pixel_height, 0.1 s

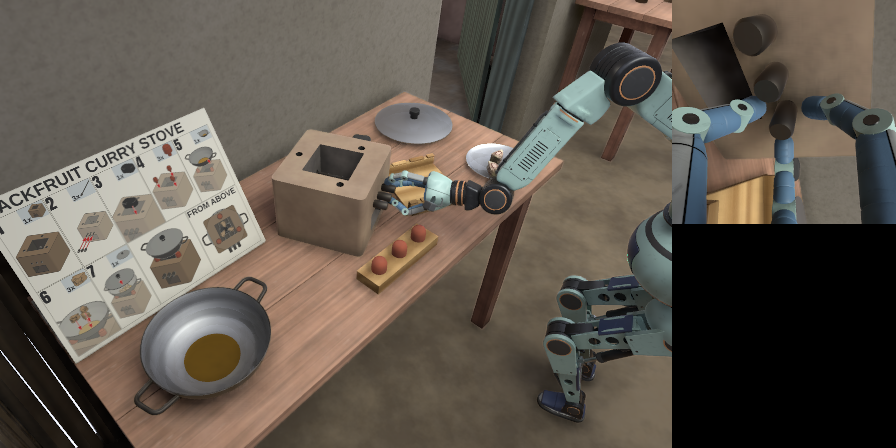R 140 788 987, -92 19 34, 12 -70 71, 35, tips 0 -25 146, 22 13 146, -22 13 146. Base. Camera 899, 0 68 74, 100 0 0

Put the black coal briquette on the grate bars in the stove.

R393188110500500500501t500500500i501500500m500500500 B500500500
